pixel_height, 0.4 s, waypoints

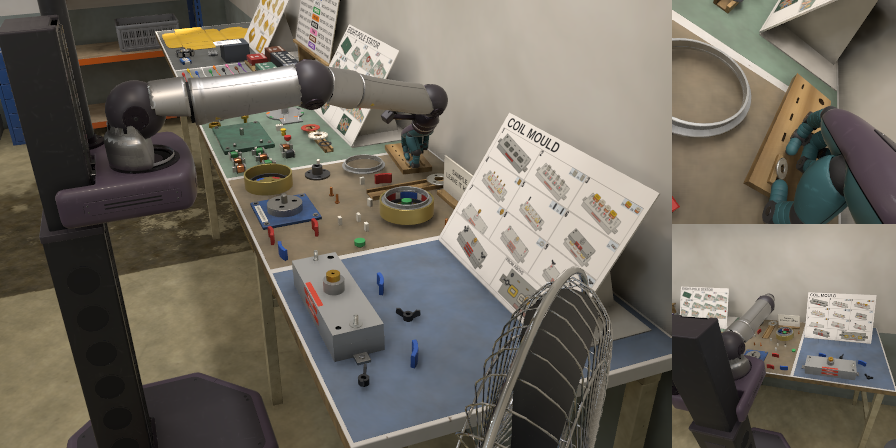R 172 691 1655, 0 100 0, -19 0 98, 17, tips 17 25 106, 17 69 108, 6 44 74, -10 40 66, -22 39 59. Base. Camera 706, -2 46 89, 100 4 0

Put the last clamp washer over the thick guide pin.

R409164015500499499492t500504500i501491500m500500500r500500499l500500500 B500500500
